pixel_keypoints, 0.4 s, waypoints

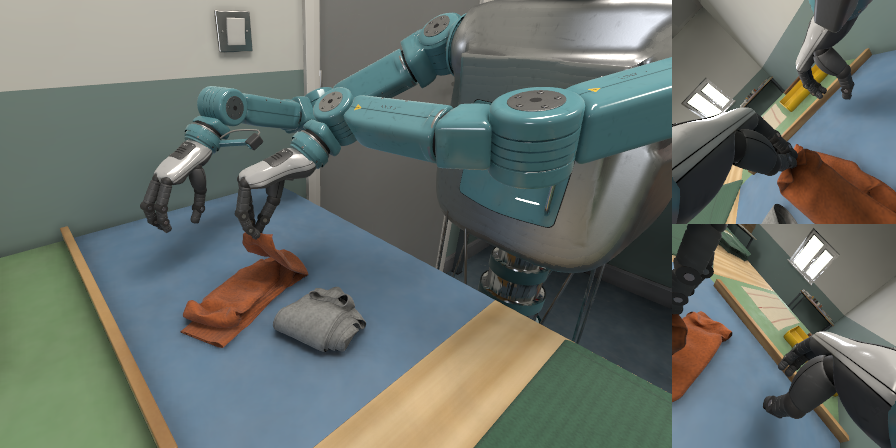R -275 -7 669, -11 94 34, -55 22 -80, 44, tips 15 17 124, 21 76 125, 4 77 125. L -130 6 608, -23 91 33, 80 -1 60, 0, tips 15 -42 125, 22 -49 125, 4 -49 126. Base. Camera 1216, 2 -88 -47

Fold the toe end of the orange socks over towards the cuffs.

R343392499361487502327500495t500500500i500500500m500500501 L424463492410567486399567483t502486495i498509496m500505497 B500500500
